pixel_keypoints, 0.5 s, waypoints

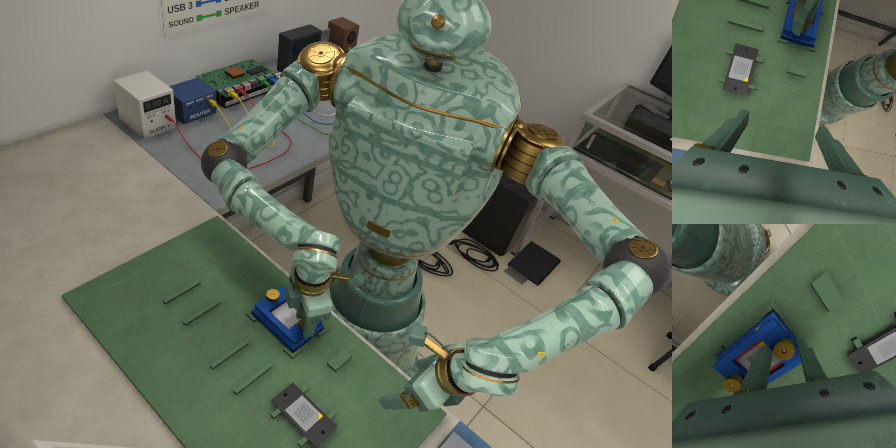R -62 199 1069, -13 72 68, 35 67 -65, 37. L 119 273 904, -47 36 81, 68 -44 59, 93. Base. Camera 935, 13 -73 -68

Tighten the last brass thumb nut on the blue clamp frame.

R475588500454640483482649517 L613722500 B500500500
